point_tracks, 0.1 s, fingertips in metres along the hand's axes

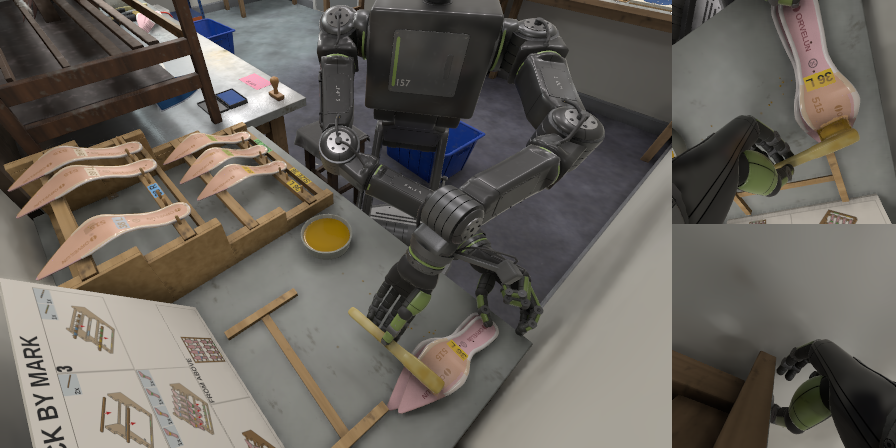R 305 180 598, -25 85 -47, 96 15 -24, 40, tips 14 20 124, 23 74 126, 6 75 125, -10 40 66, -22 39 60. L 84 182 529, -55 83 -11, -19 -25 -95, 3, tips 14 -41 122, 22 -58 126, 4 -62 125, -14 -62 123, -28 -65 110. Base. Camera 1387, -1 -67 -75
0: (503.8, 262.4, 0.655)
1: (485.9, 318.8, 0.605)
2: (521.6, 326.0, 0.591)
3 thumb: (0.014, 0.020, 0.124)
4 index: (0.023, 0.074, 0.126)
5 middle: (0.006, 0.075, 0.125)
6 ring: (-0.010, 0.040, 0.066)
7 little: (-0.022, 0.039, 0.060)
10: (426.7, 273.6, 0.542)
11: (387.3, 337.4, 0.518)
12: (387.8, 336.3, 0.540)
13 thumb: (0.014, -0.041, 0.122)
14 index: (0.022, -0.058, 0.126)
15 middle: (0.004, -0.062, 0.125)
16 ring: (-0.014, -0.062, 0.123)
17 little: (-0.028, -0.065, 0.110)
base: (0.000, 0.000, 0.000)

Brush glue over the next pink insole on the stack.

0: (502.7, 263.8, 0.658)
1: (484.3, 320.1, 0.610)
2: (520.2, 327.3, 0.595)
3 thumb: (0.025, 0.019, 0.124)
7 little: (-0.021, 0.039, 0.060)
10: (434.2, 280.6, 0.534)
11: (394.6, 345.6, 0.511)
12: (394.7, 344.3, 0.530)
13 thumb: (0.019, -0.060, 0.114)
14 index: (0.020, -0.044, 0.120)
15 middle: (0.004, -0.061, 0.125)
16 ring: (-0.013, -0.056, 0.121)
17 little: (-0.028, -0.065, 0.109)
